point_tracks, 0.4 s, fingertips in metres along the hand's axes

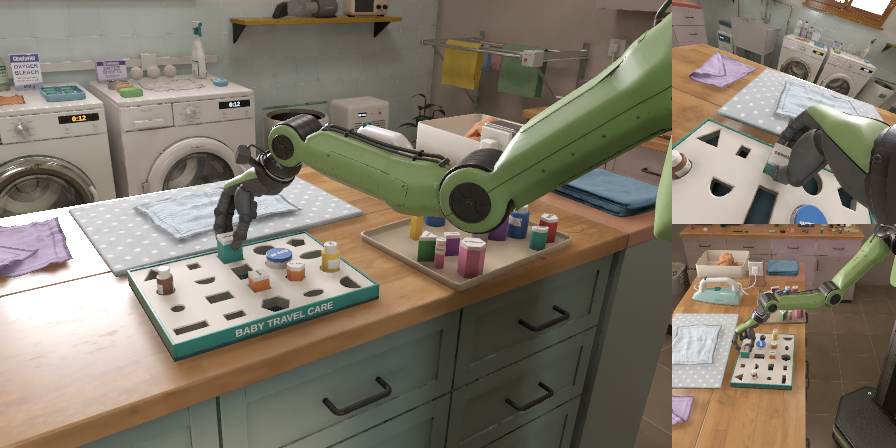R -178 23 981, -27 94 21, -53 -33 78, 29, tips 15 24 124, 24 68 125, 6 68 125, -10 43 56. Base. Camera 467, 2 -92 -39
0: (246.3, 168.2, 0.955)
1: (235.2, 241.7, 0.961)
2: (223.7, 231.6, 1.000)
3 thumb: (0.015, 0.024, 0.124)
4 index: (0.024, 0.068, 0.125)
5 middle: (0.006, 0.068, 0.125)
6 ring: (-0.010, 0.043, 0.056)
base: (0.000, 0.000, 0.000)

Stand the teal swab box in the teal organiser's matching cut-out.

0: (247.4, 160.3, 0.951)
1: (237.2, 235.2, 0.954)
2: (223.8, 223.5, 0.999)
3 thumb: (0.015, 0.019, 0.124)
4 index: (0.024, 0.073, 0.125)
5 middle: (0.006, 0.073, 0.125)
